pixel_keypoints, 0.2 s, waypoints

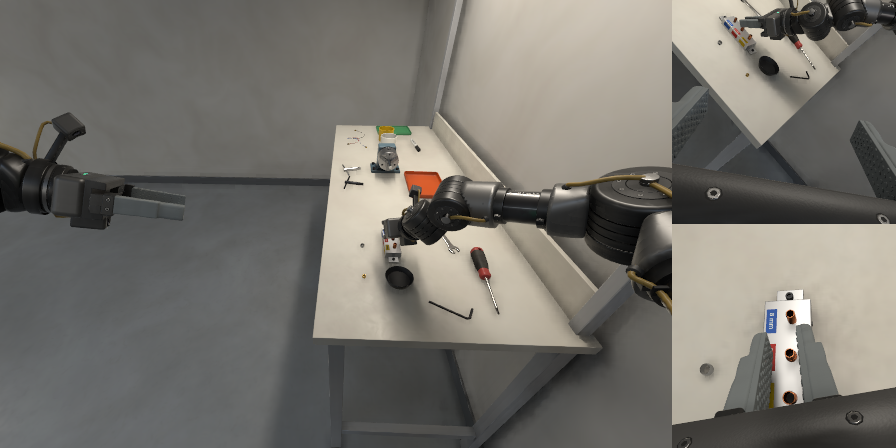R 165 18 777, -11 10 99, 99 -9 11, 20. L -243 -28 416, 86 13 49, 47 20 -86, 110. Camera 544, 0 -79 -61

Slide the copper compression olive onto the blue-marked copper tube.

R573503501 L235449499
